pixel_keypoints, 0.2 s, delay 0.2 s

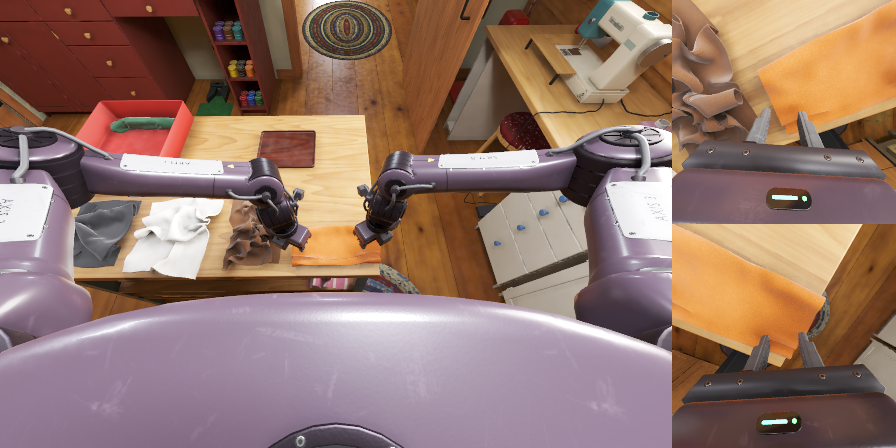R 99 48 696, -4 43 90, 86 -45 25, 41. L -120 59 701, 4 42 91, 89 39 -22, 39. Base. Head 0 63. Camera 699, 0 -46 -89

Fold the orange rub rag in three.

R540494505520525507542516502 L449500508470530509448522505 B500500500 E500500
